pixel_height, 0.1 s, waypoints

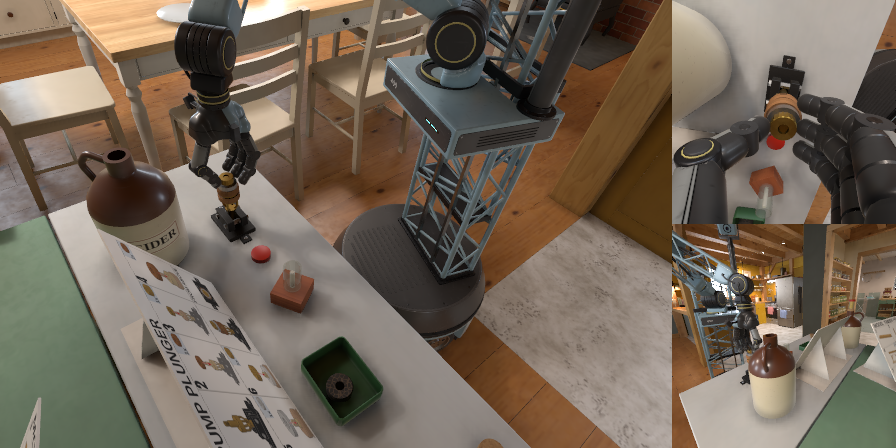R -202 605 724, 0 100 1, 70 0 71, 28, tips 0 -27 176, 30 22 178, 0 24 178, -30 22 178. Camera 767, 5 72 69, 100 -7 0

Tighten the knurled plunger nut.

R225173162500515500482t500526490i500490496m500485495r500490496
